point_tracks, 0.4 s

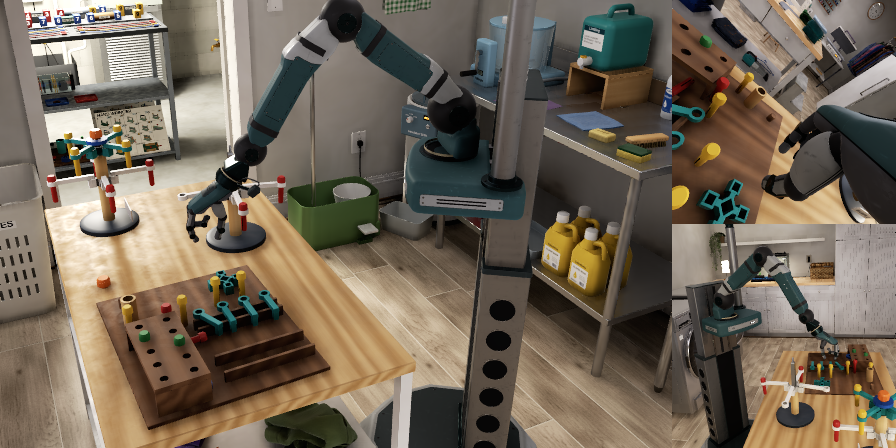R -307 28 1716, -3 86 51, -96 11 -25, 22, tips 15 22 124, 16 73 125, 6 44 74. Base. Camera 978, 0 -89 -46
0: (202.6, 190.3, 1.654)
1: (214.6, 233.9, 1.721)
2: (197.0, 235.9, 1.711)
3: (0.015, 0.022, 0.124)
4: (0.016, 0.073, 0.125)
5: (0.006, 0.044, 0.074)
base: (0.000, 0.000, 0.000)

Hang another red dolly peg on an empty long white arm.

0: (176.2, 217.8, 1.581)
1: (190.5, 264.5, 1.638)
2: (171.7, 267.1, 1.627)
3: (0.015, 0.021, 0.125)
